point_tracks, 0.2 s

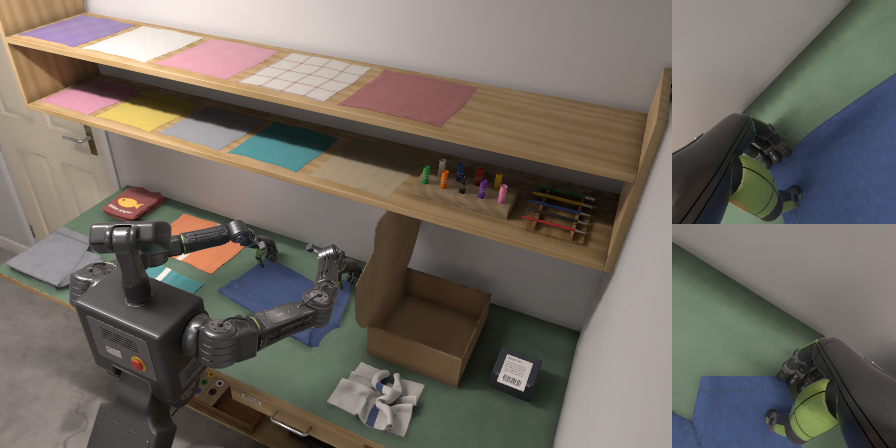R 34 212 2062, 0 82 58, 63 -45 63, 35, tips 15 22 124, 21 72 125, 4 72 125, -13 71 122, -28 73 109. L -260 143 2160, 2 82 58, -64 45 -62, 35, tips 15 -23 124, 21 -72 125, 4 -72 125, -12 -71 121, -28 -72 109. Base. Camera 1384, 0 -82 -58
0: (344.7, 255.8, 1.993)
1: (339.7, 285.8, 2.045)
2: (349.1, 278.1, 2.080)
3: (0.015, 0.022, 0.124)
4: (0.021, 0.072, 0.125)
5: (0.004, 0.072, 0.125)
6: (-0.013, 0.071, 0.122)
7: (-0.028, 0.073, 0.109)
10: (263.2, 235.3, 2.091)
11: (260.9, 264.4, 2.143)
12: (271.2, 257.3, 2.177)
13: (0.015, -0.023, 0.124)
14: (0.021, -0.072, 0.125)
15: (0.004, -0.072, 0.125)
16: (-0.012, -0.071, 0.121)
17: (-0.028, -0.072, 0.109)
base: (0.000, 0.000, 0.000)

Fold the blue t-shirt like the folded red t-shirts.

0: (344.5, 256.6, 1.995)
1: (342.4, 284.3, 2.057)
2: (345.9, 281.5, 2.070)
3: (0.019, 0.057, 0.111)
4: (0.021, 0.054, 0.120)
5: (0.004, 0.062, 0.122)
6: (-0.013, 0.068, 0.122)
7: (-0.028, 0.070, 0.109)
10: (263.2, 236.0, 2.092)
11: (264.2, 262.8, 2.155)
12: (268.0, 260.1, 2.168)
13: (0.019, -0.056, 0.113)
14: (0.020, -0.055, 0.121)
15: (0.004, -0.063, 0.123)
16: (-0.012, -0.067, 0.121)
17: (-0.028, -0.070, 0.109)
